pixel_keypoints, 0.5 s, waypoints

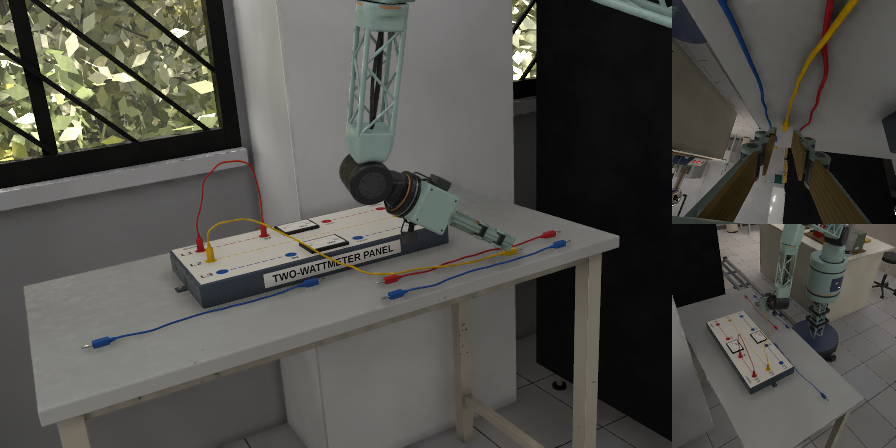R 339 30 1398, 84 35 42, -35 -25 90, 30. Camera 521, -9 -95 -30

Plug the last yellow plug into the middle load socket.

R621499506671533507658523506
